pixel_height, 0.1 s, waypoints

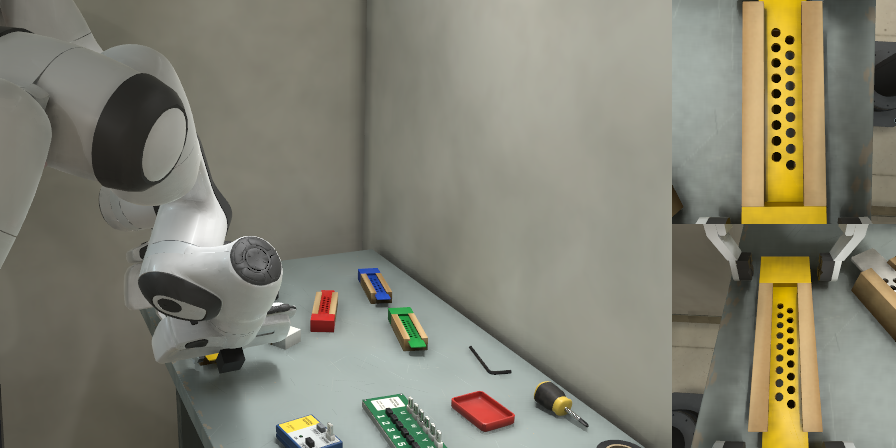R -179 568 1167, -29 74 60, 90 0 43, 40. L -237 574 1290, 15 93 -32, -91 0 -42, 56. Camera 596, 0 30 95, 100 -1 0

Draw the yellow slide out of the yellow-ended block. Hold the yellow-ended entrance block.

R215352026500501499460 L190322020501499500460
